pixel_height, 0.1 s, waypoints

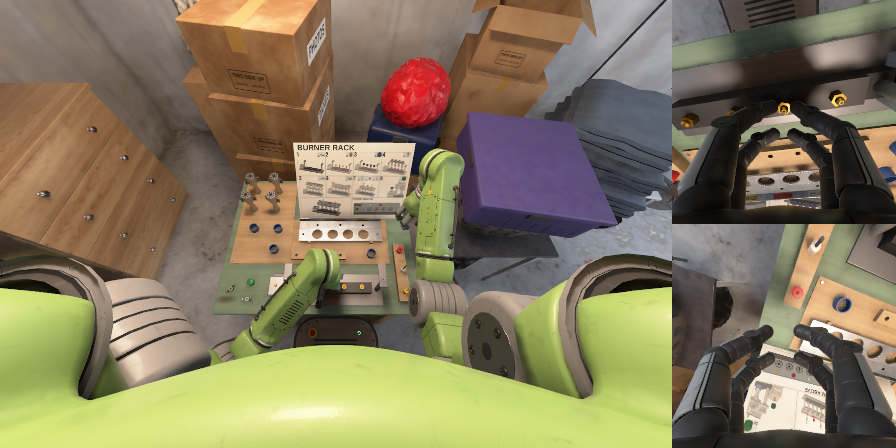R 246 654 359, 0 100 0, -94 0 -35, 22, tips 19 -19 146, 18 19 147, -18 19 147, -18 -19 146. L -30 755 183, 2 99 10, -98 0 20, 12, tips 18 14 147, 18 -15 147, -18 -12 146, -18 12 146. Base. Head 0 62. Camera 808, 0 88 47, 100 0 0

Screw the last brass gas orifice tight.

R409219154501499500501t500501500i500500500m500501500r500500500 L328281053500554500488t500481490i500529485m500524487r500476487 B500500500 E496500
